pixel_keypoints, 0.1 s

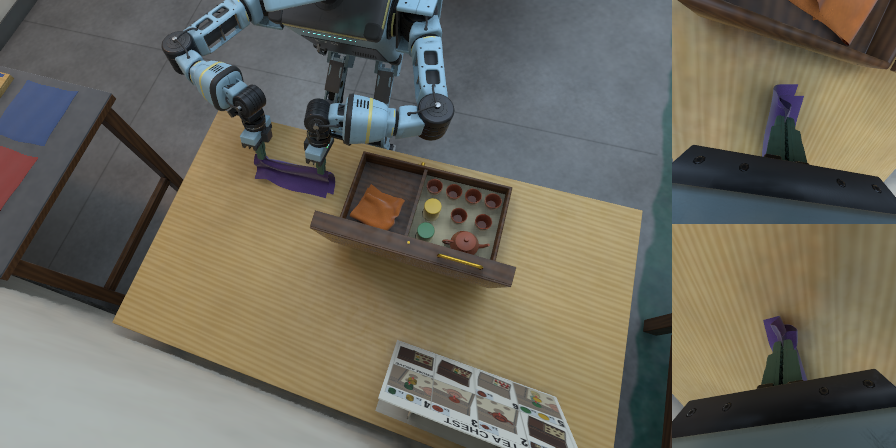R -238 -222 1346, 2 58 81, 35 -77 54, 2. L -45 -169 1299, 2 58 82, -35 77 -54, 2. Base. Camera 1222, -11 -35 -93

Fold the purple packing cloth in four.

R422349514427396512429392509 L486371514485418512487414509 B500500500
